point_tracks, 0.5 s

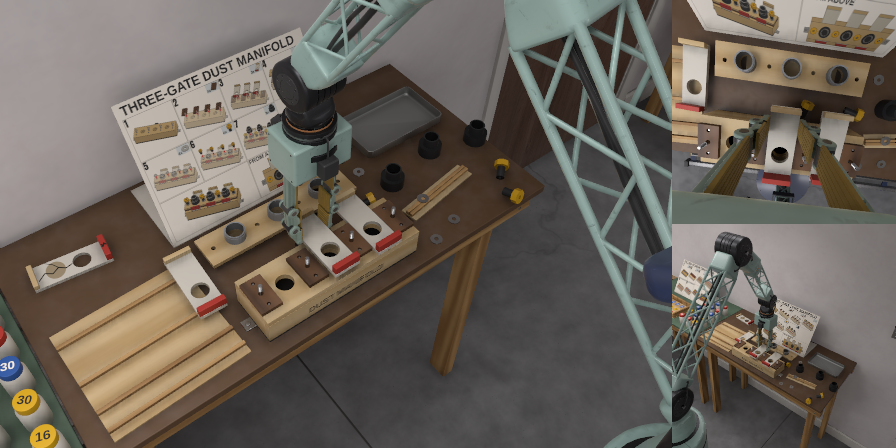R -48 -3 1322, -2 65 76, 80 -45 40, 55. Camera 1117, 1 -64 -77
0: (309.1, 176.8, 1.231)
1: (293.1, 230.3, 1.307)
2: (325.4, 212.4, 1.337)

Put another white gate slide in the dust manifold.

0: (307.0, 180.2, 1.239)
1: (294.5, 232.4, 1.317)
2: (323.1, 216.7, 1.343)
